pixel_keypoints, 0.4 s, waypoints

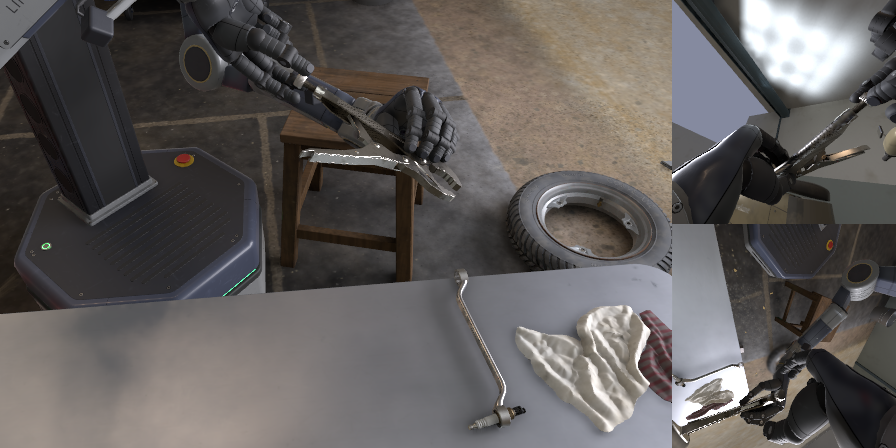R -43 -161 622, 85 51 12, -16 3 99, 71, tips 15 4 124, 24 90 125, 6 90 125, -10 40 66, -22 39 59. L 82 -81 638, -4 69 -72, -51 61 61, 9, tips 16 -35 124, 21 -58 125, 5 -60 125, -12 -60 122, -28 -58 109. Camera 1103, -1 -71 -71

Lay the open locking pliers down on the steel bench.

R360185493447291507465261483t500500500i500500500m500500500r500500500l500500500 L564307499562399494572381502t505478491i500508497m499502500r500504498l500500500
